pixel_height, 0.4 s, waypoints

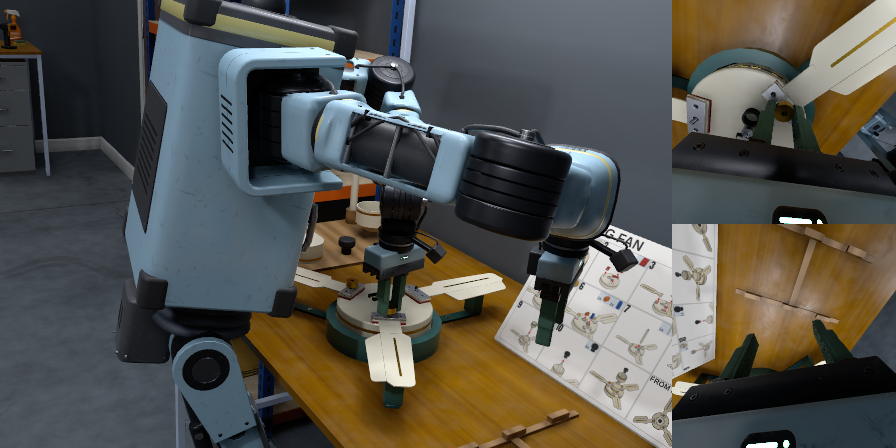R 349 463 908, 0 100 0, -49 0 -87, 74. L 136 564 1150, -1 100 1, -79 0 -62, 23. Base. Camera 668, 2 34 94, 100 -6 0

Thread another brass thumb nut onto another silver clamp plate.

R549324205 L387306100500513501488 B500500500
